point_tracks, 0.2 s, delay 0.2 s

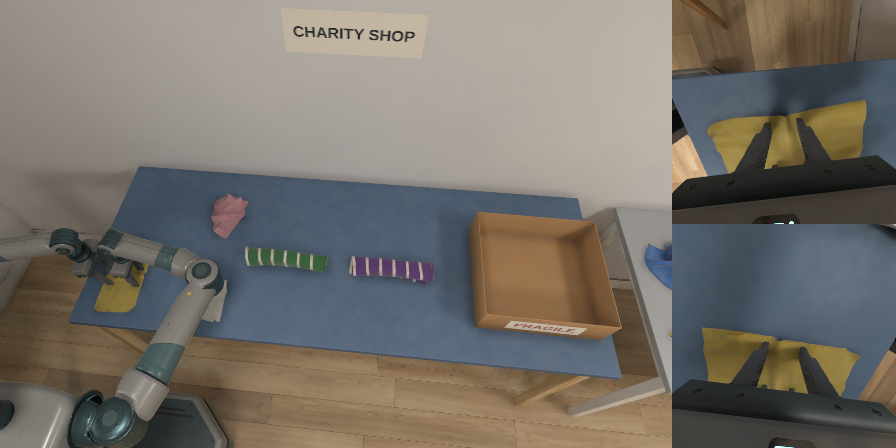R -742 195 1557, -10 52 85, -5 85 -53, 56. L -843 193 1560, 13 53 84, 5 -85 53, 46. Base. Camera 2245, -2 -53 -85
0: (126.3, 260.8, 1.455)
1: (139.6, 266.0, 1.577)
2: (133.6, 284.5, 1.536)
10: (90.4, 259.9, 1.460)
11: (113.3, 266.5, 1.578)
12: (107.5, 282.6, 1.543)
base: (0.000, 0.000, 0.000)

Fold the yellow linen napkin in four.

0: (126.8, 261.2, 1.459)
1: (139.5, 268.0, 1.576)
2: (134.6, 283.1, 1.544)
10: (91.1, 260.3, 1.463)
11: (113.7, 267.5, 1.580)
12: (108.3, 282.3, 1.548)
